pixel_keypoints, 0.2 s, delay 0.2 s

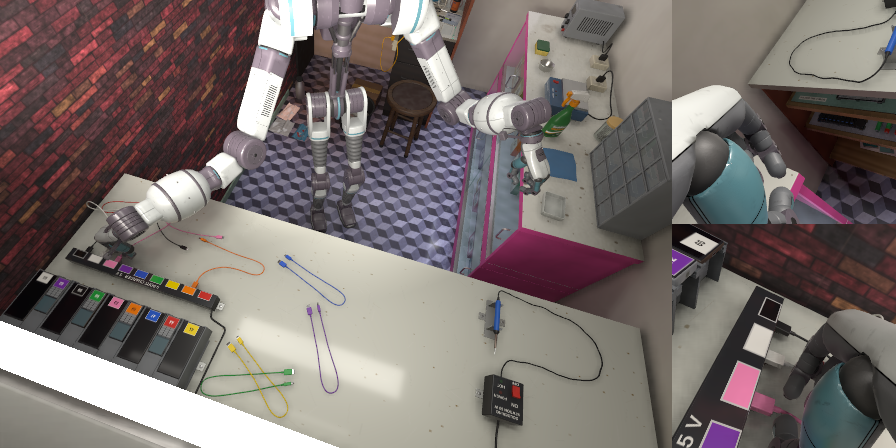R -740 101 1153, -9 58 81, -91 -37 16, 8, tips 24 38 133, 26 79 136, 9 54 93. L 632 -130 1152, -4 50 87, -55 -73 40, 2, tips 24 -42 133, 27 -75 135, 9 -54 93. Base. Camera 1102, 5 -50 -86

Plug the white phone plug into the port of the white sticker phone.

R260496443280529448275526447t500500500i500500499m500500500 L699409500676437501683447498t500500500i499500499m500500501
